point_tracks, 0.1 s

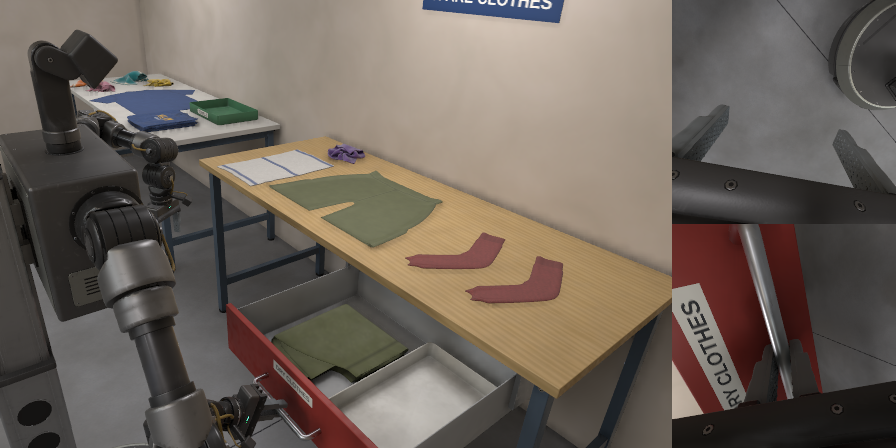R -132 433 1196, 70 17 69, -37 92 15, 14. L -549 39 1645, -4 90 44, -33 41 -85, 110. Base. Camera 968, 4 -90 -44
0: (235.9, 411.8, 1.113)
1: (281.2, 401.3, 1.194)
2: (276.1, 413.6, 1.199)
10: (161.0, 201.0, 1.592)
11: (152.3, 243.9, 1.590)
12: (177.2, 226.7, 1.701)
base: (0.000, 0.000, 0.000)

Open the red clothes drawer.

0: (231.6, 412.2, 1.112)
1: (275.9, 404.1, 1.195)
2: (272.8, 411.5, 1.198)
10: (160.8, 201.0, 1.593)
11: (152.2, 243.8, 1.590)
12: (177.1, 226.7, 1.701)
